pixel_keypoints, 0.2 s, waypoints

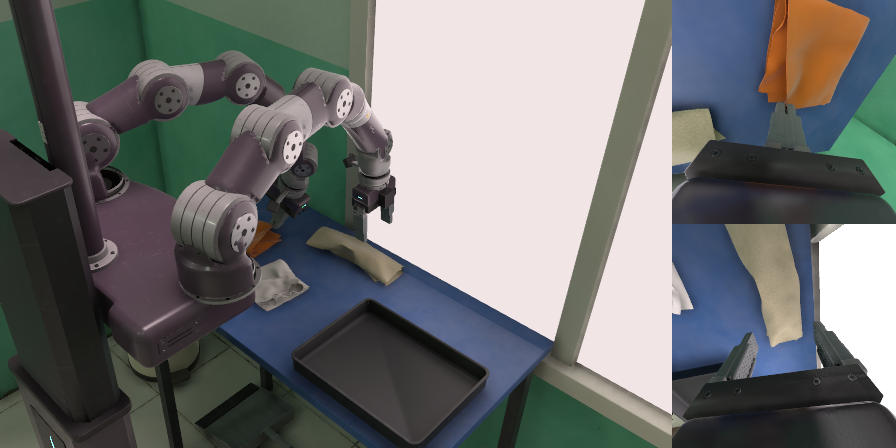R 87 5 1605, 3 79 62, 68 -47 56, 78. L -145 -7 1743, -32 62 72, -74 -63 22, 2. Base. Camera 1041, 1 -82 -58

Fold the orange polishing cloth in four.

R537437500 L456457497441499498444505499 B500500500
